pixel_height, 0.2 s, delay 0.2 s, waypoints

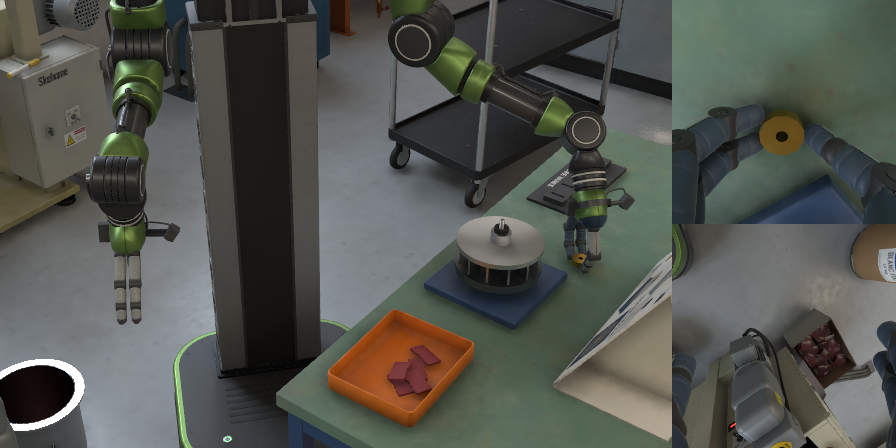R -343 1011 1299, 1 96 -27, 11 -27 -96, 126, tips 0 -75 146, 12 74 147, -12 74 147. L 454 1067 1486, 1 100 0, 14 0 -99, 27, tips 0 22 145, 12 -22 146, -12 -22 147. Base. Camera 1084, 0 55 83, 100 0 0

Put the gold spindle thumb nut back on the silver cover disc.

R132297073501500500500i500500500m500500500 L581252029501500501479t500478491i500517495m500518494 B500500500
